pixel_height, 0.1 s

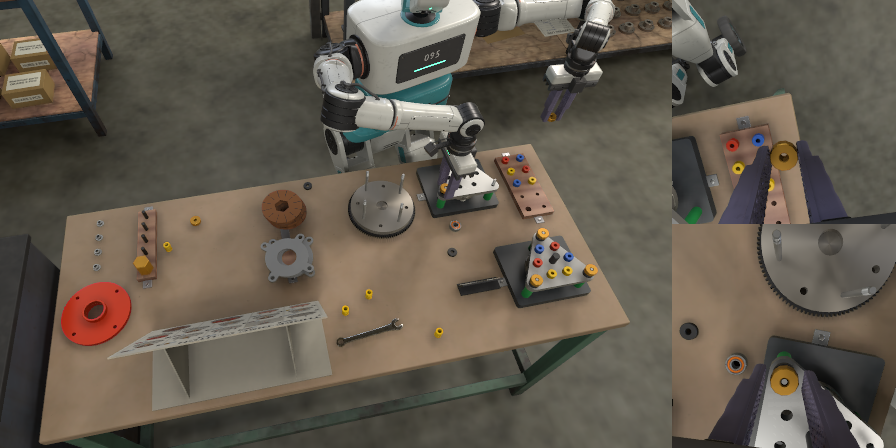R 302 1051 793, 0 100 0, -24 0 97, 40. L 616 982 998, 0 100 0, 99 0 14, 29. Base. Camera 1157, 0 84 54, 100 0 0

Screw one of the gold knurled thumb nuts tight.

R445187105500448500500 L551115175500500500471 B500500500
